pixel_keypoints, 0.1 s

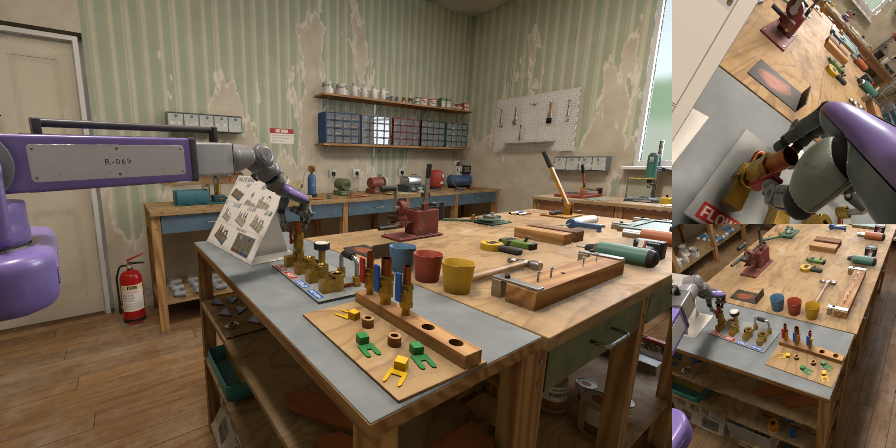R -123 5 1037, 0 99 17, 87 -8 49, 34, tips 15 22 122, 24 70 123, 6 72 123, -8 29 64, -18 31 57. Base. Camera 323, 0 -98 -18

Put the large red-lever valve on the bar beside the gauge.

R458439498450499496468497500t500497500i500503500m500503500r500500500l501500501 B500500500
